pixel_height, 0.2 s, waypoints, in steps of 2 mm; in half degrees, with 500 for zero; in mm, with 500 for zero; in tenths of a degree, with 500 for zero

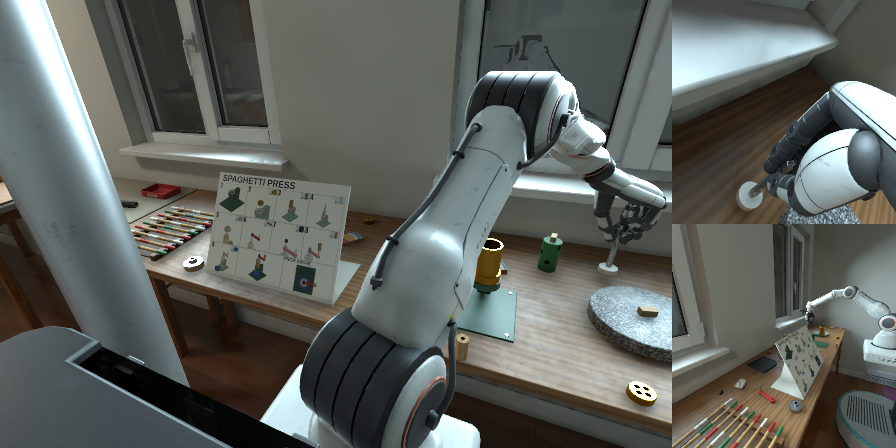R 649 467 756, 12 99 2, 99 -11 -11, 0, tips 22 55 176, 33 72 178, 9 77 178, -14 61 79, -31 59 72. Base. Camera 1397, -3 46 89, 100 7 0

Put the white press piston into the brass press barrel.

R610225480499500500500t500508498i499497498m500494497r500500500l501500500 B500500500
